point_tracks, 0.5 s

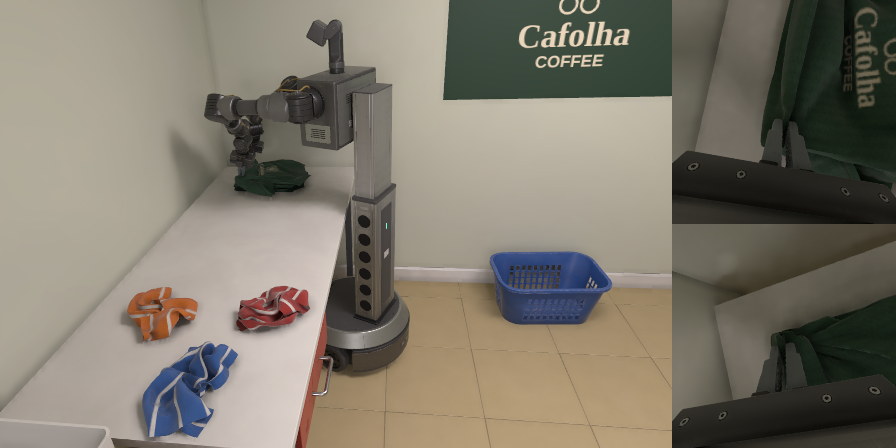R -459 -357 2533, -19 64 75, 97 25 3, 7. L -478 -259 2347, -18 64 75, 97 25 3, 7. Base. Camera 1723, -4 -89 -46
0: (252.1, 140.6, 2.443)
1: (248.5, 157.0, 2.532)
2: (253.4, 158.3, 2.533)
10: (241.3, 154.0, 2.257)
11: (243.1, 172.5, 2.347)
12: (238.0, 171.2, 2.346)
base: (0.000, 0.000, 0.000)

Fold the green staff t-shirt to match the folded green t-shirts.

0: (256.8, 129.3, 2.412)
1: (253.8, 146.5, 2.501)
2: (258.7, 147.6, 2.501)
10: (245.8, 141.8, 2.225)
11: (248.4, 161.2, 2.315)
12: (243.2, 160.0, 2.315)
